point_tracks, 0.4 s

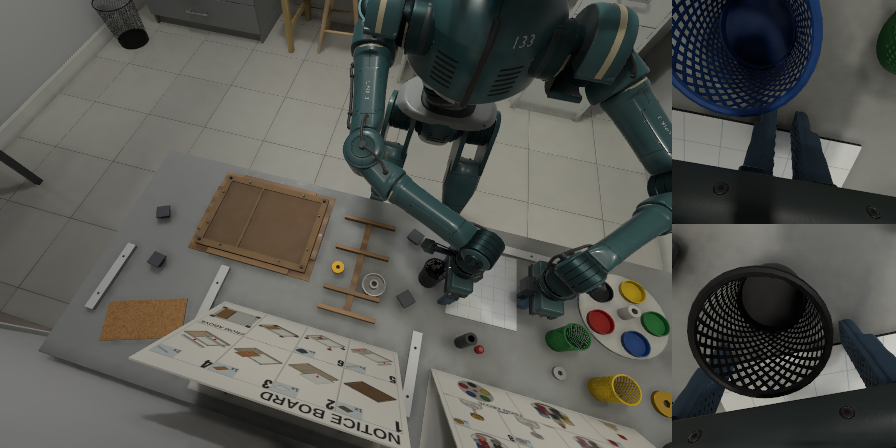R 269 142 787, -3 45 89, 25 -86 44, 91. L 448 184 767, 1 46 89, -25 86 -44, 14. Base. Camera 775, 1 -45 -89
0: (463.1, 264.5, 0.680)
1: (441.7, 302.5, 0.762)
2: (446.2, 260.1, 0.811)
10: (550.8, 285.4, 0.661)
11: (521.6, 306.6, 0.760)
12: (521.5, 293.0, 0.775)
base: (0.000, 0.000, 0.000)

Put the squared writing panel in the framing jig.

0: (467.7, 262.8, 0.671)
1: (446.5, 301.5, 0.754)
2: (451.2, 259.1, 0.802)
10: (549.2, 282.2, 0.653)
11: (518.5, 303.3, 0.753)
12: (518.7, 289.7, 0.768)
